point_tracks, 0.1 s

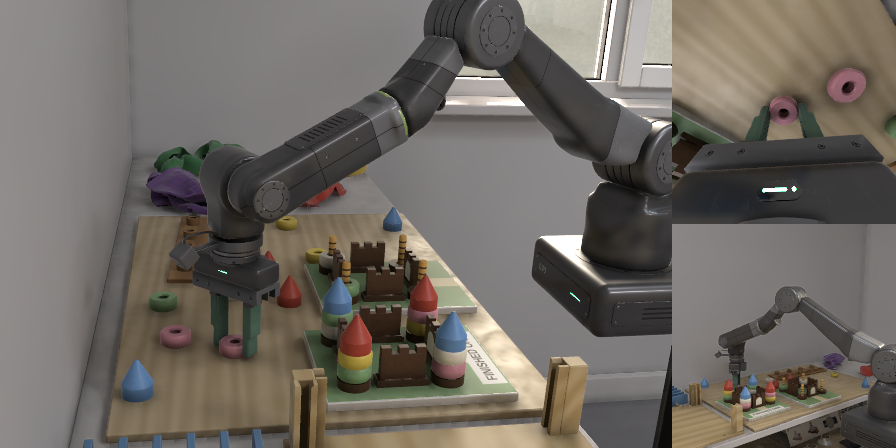R -135 156 1092, -4 95 31, -82 -21 53, 40. Base. Camera 1339, 4 -95 -31
0: (234.8, 255.8, 1.055)
1: (251.6, 346.5, 1.076)
2: (217.6, 333.6, 1.108)
base: (0.000, 0.000, 0.000)

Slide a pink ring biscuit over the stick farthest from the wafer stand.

0: (235.2, 248.5, 1.053)
1: (251.7, 339.3, 1.074)
2: (218.4, 327.0, 1.105)
